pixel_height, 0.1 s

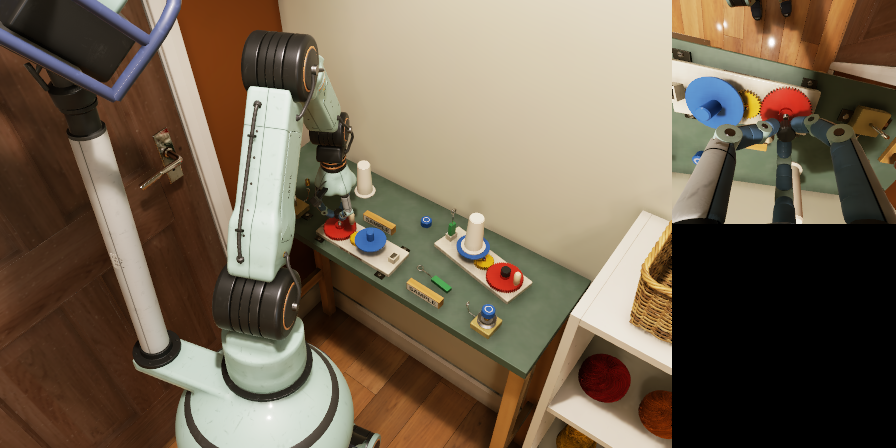R -72 1024 1007, 1 100 -1, -52 1 85, 15, tips 0 -13 145, 15 9 146, -14 8 145. Camera 1100, -6 73 69, 100 8 0

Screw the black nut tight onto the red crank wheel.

R337212071501499500485t500517491i474487483m526490484
